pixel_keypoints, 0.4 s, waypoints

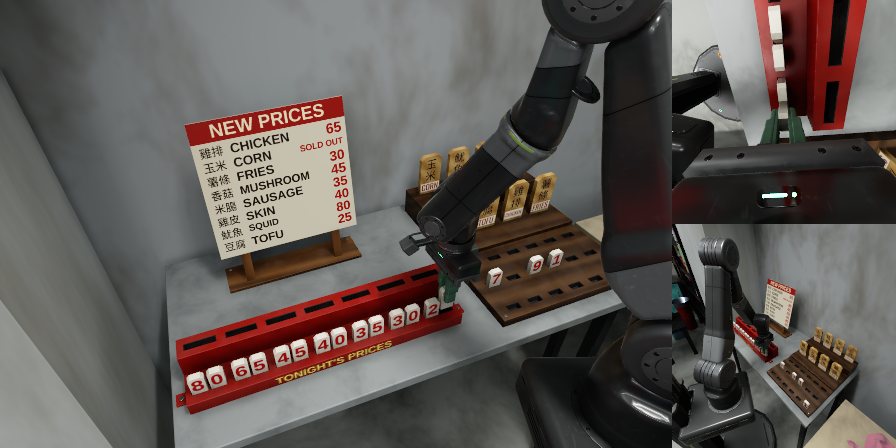R 216 134 855, 5 79 61, -33 -56 76, 11. Base. Camera 685, -5 -79 -61

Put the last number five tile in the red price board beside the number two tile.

R617532503612606507607596498 B500500500
